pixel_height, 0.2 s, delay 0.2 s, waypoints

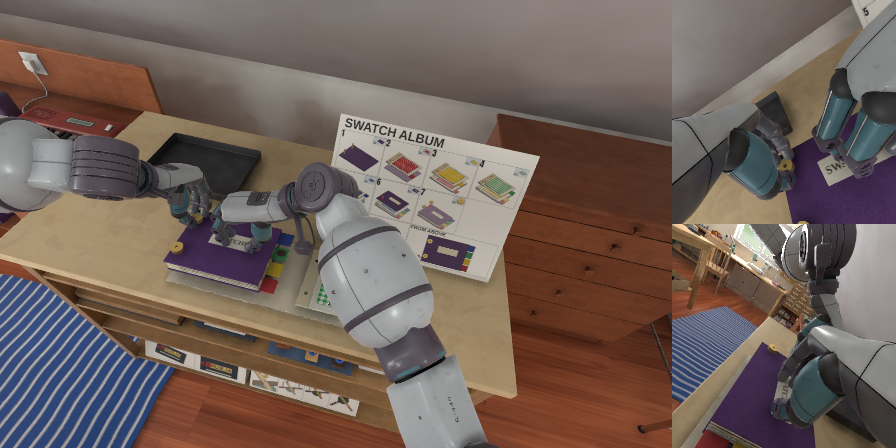R -161 573 415, -28 96 7, -93 -29 22, 27, tips 21 34 153, 30 81 155, 6 82 154. L -270 578 484, 1 100 -1, -20 -1 -98, 15, tips 22 -40 153, 34 -76 154, 9 -75 154. Base. Camera 672, 6 77 64, 100 -7 0

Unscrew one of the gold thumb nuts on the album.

R238241096500502501504t499496500i500500500m500500500 L194214093501427502486t503489497i499506498m499504498 B500500500
